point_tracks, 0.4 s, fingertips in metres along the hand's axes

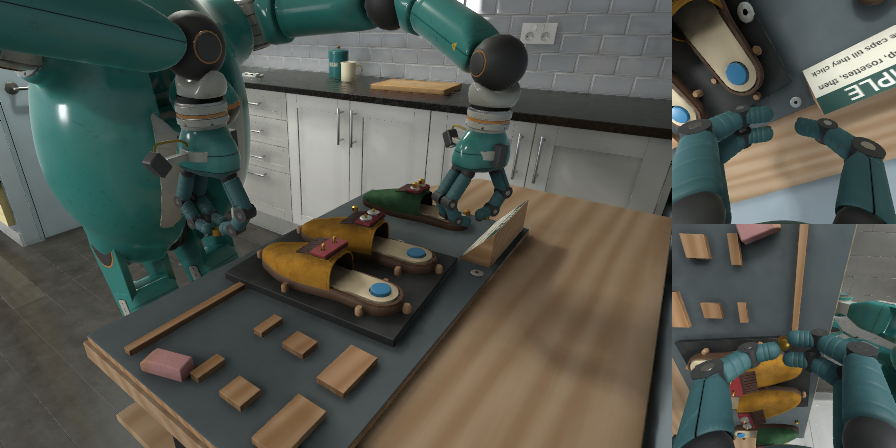R -157 12 578, 1 90 44, -84 -23 49, 3, tips 0 -12 129, 12 11 131, -12 6 130. L 211 -4 671, -3 90 43, 92 -15 37, 21, tips 0 19 130, 12 -18 131, -12 -18 131. Base. Camera 1192, 0 -90 -43
0: (206.3, 145.4, 0.525)
1: (225.3, 234.0, 0.572)
2: (213.1, 229.8, 0.584)
3 thumb: (0.000, -0.012, 0.129)
4 index: (0.012, 0.011, 0.131)
5 middle: (-0.012, 0.006, 0.130)
10: (482.2, 146.1, 0.619)
11: (479.0, 218.8, 0.678)
12: (458.3, 222.6, 0.663)
13 thumb: (0.000, 0.019, 0.130)
14 index: (0.012, -0.018, 0.131)
15 middle: (-0.012, -0.018, 0.131)
base: (0.000, 0.000, 0.000)

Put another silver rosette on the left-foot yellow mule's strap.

0: (215.7, 145.9, 0.528)
1: (233.4, 233.8, 0.576)
2: (222.9, 230.4, 0.586)
3 thumb: (0.000, -0.010, 0.128)
4 index: (0.012, 0.007, 0.129)
10: (494.2, 186.4, 0.639)
11: (489.4, 252.8, 0.700)
12: (471.8, 259.0, 0.681)
